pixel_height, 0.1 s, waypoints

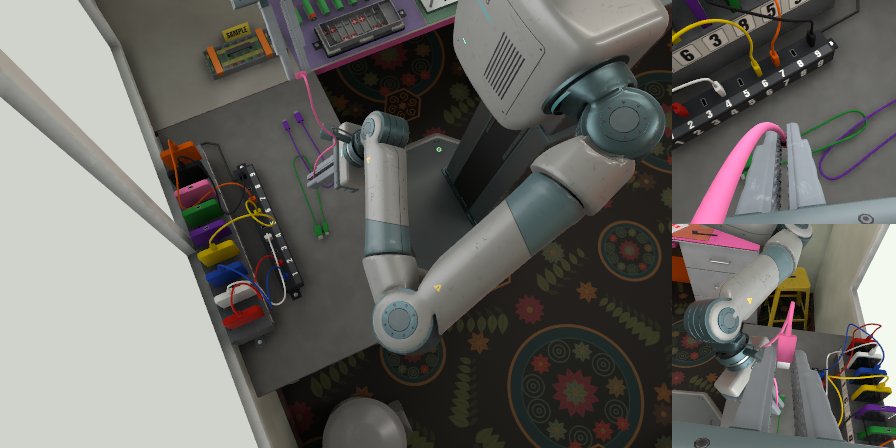R -65 758 500, 30 60 -74, -93 0 -38, 16. L -49 1075 428, -53 85 -1, -2 0 100, 7. Base. Camera 1226, 0 96 29, 100 0 0

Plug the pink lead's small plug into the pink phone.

R291067463500500500484 L312179152501498500493 B500501500
